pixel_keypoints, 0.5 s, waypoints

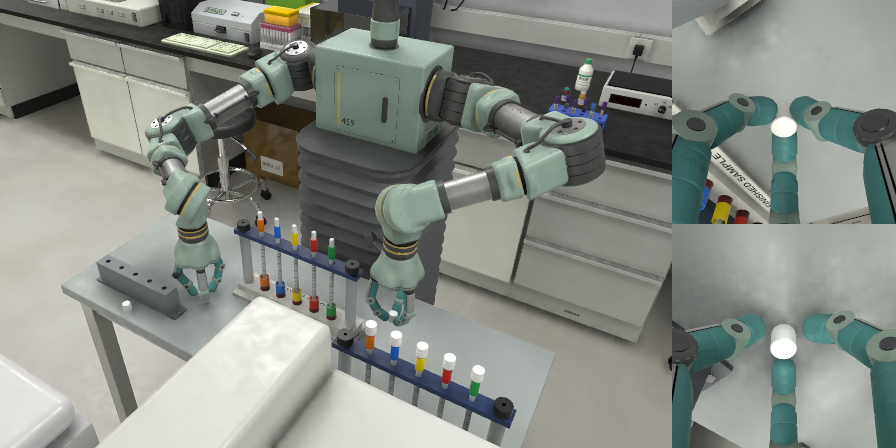R -288 146 1215, -1 82 57, 98 11 -15, 29, tips 0 -22 147, 19 11 146, -19 11 146. L 107 170 1055, -2 83 56, 51 -47 72, 11, tips 0 13 146, 11 -7 146, -12 -7 146. Base. Camera 831, 1 -82 -57

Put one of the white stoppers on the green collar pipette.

R360533500356596501379601500t500500499i500500500m500500500 L558442437551532426546539432t500491495i488509493m514508492 B500500500
